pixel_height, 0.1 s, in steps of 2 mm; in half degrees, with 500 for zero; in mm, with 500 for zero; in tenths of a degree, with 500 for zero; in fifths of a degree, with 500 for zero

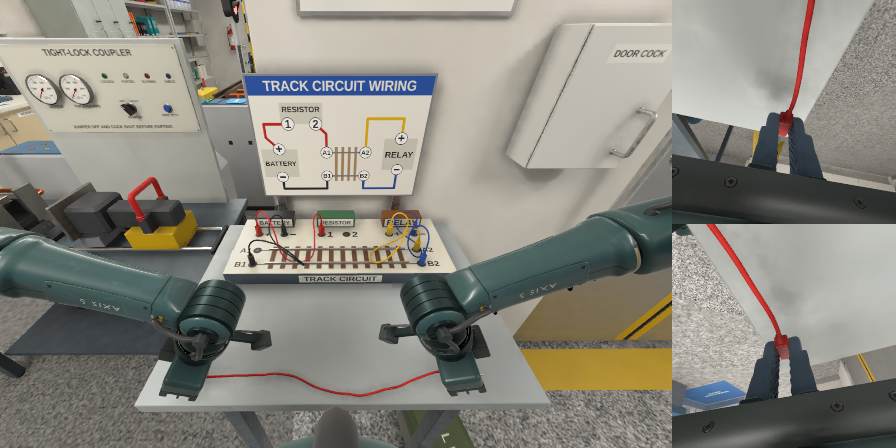R 215 452 194, 48 88 2, 4 -4 100, 12. L -249 459 191, -48 88 1, 0 1 -100, 12. Base. Head 0 37. Camera 1319, 0 60 80, 100 0 0

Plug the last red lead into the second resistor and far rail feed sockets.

R457350450509509514488 L187356443501498484488 B500500500
